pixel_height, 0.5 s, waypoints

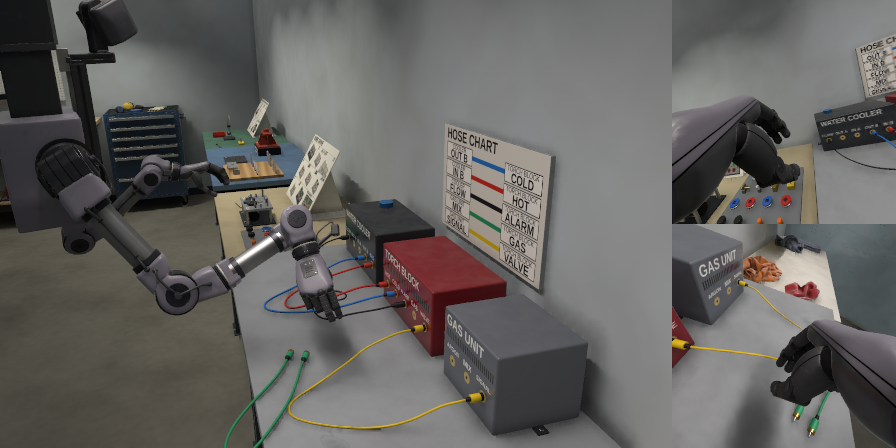R -23 597 1145, 29 95 13, 12 9 -99, 22, tips 15 29 124, 22 65 125, 5 65 125, -11 40 66, -27 37 59. L -405 466 1796, 68 73 -4, -66 58 -48, 41, tips 15 -19 124, 23 -75 125, 5 -74 125, -13 -75 122, -34 -75 109. Base. Camera 726, -1 32 95, 100 3 0

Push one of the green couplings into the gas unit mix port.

R317315120490435501501t500500500i500500500m500500500r500500500l500500499 L219187259500500500501t501500500i500501500m500500500r500500500l500500500 B500500500
